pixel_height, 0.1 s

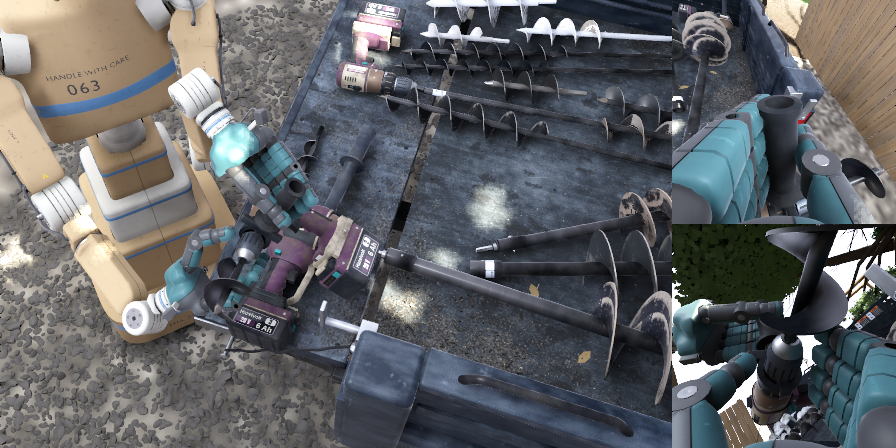R -160 1284 686, 78 -57 27, 61 58 -54, 65, tips 0 -47 180, 43 44 184, 14 44 184, -14 44 184, -43 44 184. L -71 1169 730, 63 42 -65, -55 -34 -76, 21, tips 0 23 194, 43 -24 197, 14 -24 197, -14 -24 197, -43 -24 197. Camera 1581, 2 86 51, 100 -2 0

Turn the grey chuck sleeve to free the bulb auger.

R241251300500500500501t500499500i500500501m500500501r500500501l500500501 L281201421500500496485t500409444i500559476m500560476r500559476l500559476
